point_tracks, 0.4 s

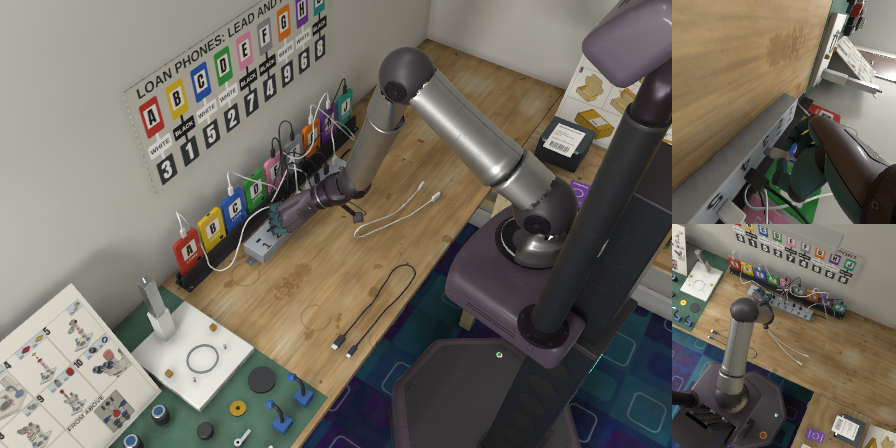R -149 -25 1474, -67 -12 73, -54 76 -36, 4, tips 18 33 106, 18 59 108, 7 45 65, -10 42 57, -22 42 52. Base. Camera 1168, 0 -65 -76
0: (305.0, 218.6, 1.386)
1: (276.8, 209.0, 1.478)
2: (271.1, 216.5, 1.469)
3: (0.018, 0.033, 0.106)
4: (0.018, 0.059, 0.108)
5: (0.007, 0.045, 0.065)
6: (-0.010, 0.042, 0.057)
7: (-0.022, 0.042, 0.052)
base: (0.000, 0.000, 0.000)

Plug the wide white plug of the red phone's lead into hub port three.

0: (307.3, 215.9, 1.390)
1: (276.7, 209.7, 1.479)
2: (271.8, 215.2, 1.470)
3: (0.018, 0.035, 0.105)
4: (0.019, 0.055, 0.106)
